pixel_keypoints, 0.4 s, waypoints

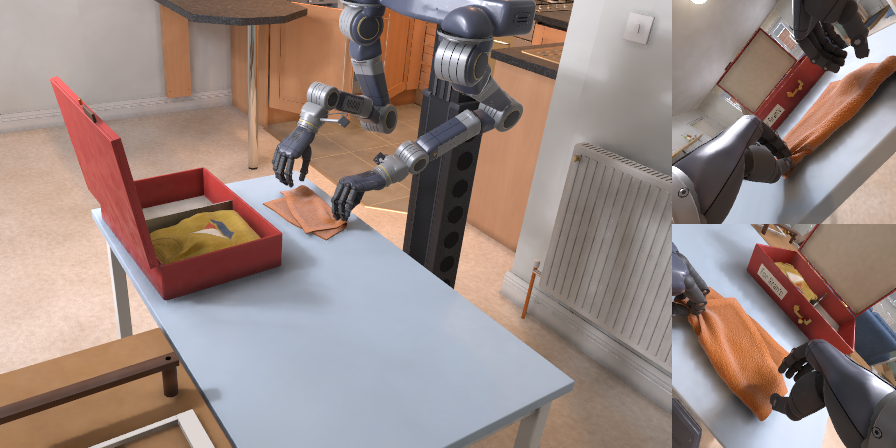R -110 -122 1725, -6 87 48, -65 33 -68, 32, tips 15 23 124, 21 70 125, 4 70 126, -12 71 122, -27 72 109. L 11 -25 1618, -41 90 13, 82 31 48, 0, tips 14 -42 124, 18 -56 125, 4 -56 127, -13 -48 122, -27 -51 109. Base. Camera 776, 6 -88 -48

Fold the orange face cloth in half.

R450367503457425503442432503t500500500i500500500m500500500r500500500 L523420500t506467482i501519492m501514493r500500500l500500500 B500500500
